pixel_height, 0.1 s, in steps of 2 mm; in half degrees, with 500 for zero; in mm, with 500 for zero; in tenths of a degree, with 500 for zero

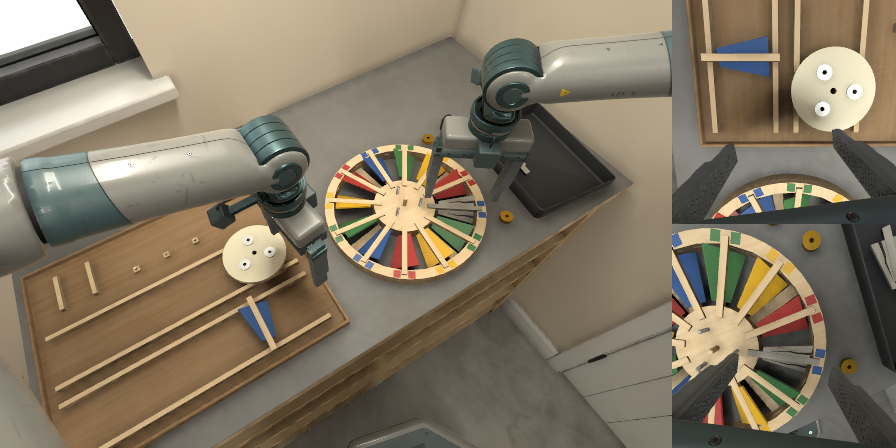R 218 604 424, 0 100 0, 100 0 -9, 111. L -86 603 301, 0 100 1, -63 -1 78, 118. Base. Camera 1549, -3 86 51, 100 3 0

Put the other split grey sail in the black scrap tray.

R461190473500500500500 L271285472499510500500 B500500500
